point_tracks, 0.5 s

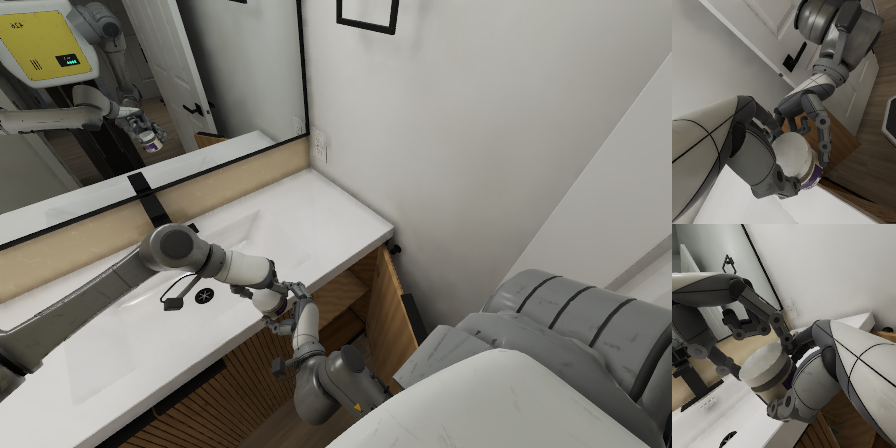R -145 188 658, -77 -10 63, 45 -79 42, 61, tips 12 12 134, 26 90 135, 7 88 134, -11 47 60. L -156 162 626, 10 58 81, -99 10 5, 39, tips 12 -13 134, 17 -88 135, 7 -48 67, -11 -46 60. Camera 1102, 0 -72 -70
0: (310.4, 317.9, 0.583)
1: (264.8, 317.8, 0.641)
2: (283.2, 287.0, 0.675)
3: (0.012, 0.012, 0.134)
4: (0.026, 0.090, 0.135)
5: (0.007, 0.088, 0.134)
6: (-0.011, 0.047, 0.060)
10: (247.0, 271.1, 0.529)
11: (253.2, 295.4, 0.628)
12: (278.7, 293.3, 0.624)
13: (0.012, -0.013, 0.134)
14: (0.017, -0.088, 0.135)
15: (0.007, -0.048, 0.067)
16: (-0.011, -0.046, 0.060)

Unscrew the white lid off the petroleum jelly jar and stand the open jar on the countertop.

0: (310.5, 317.8, 0.582)
1: (266.7, 314.7, 0.644)
2: (281.7, 289.6, 0.672)
3: (0.015, 0.052, 0.124)
4: (0.024, 0.070, 0.133)
5: (0.006, 0.071, 0.131)
10: (203.3, 272.1, 0.484)
11: (221.0, 299.7, 0.579)
12: (241.6, 296.7, 0.578)
13: (0.013, -0.034, 0.131)
14: (0.018, -0.067, 0.132)
15: (0.007, -0.048, 0.068)
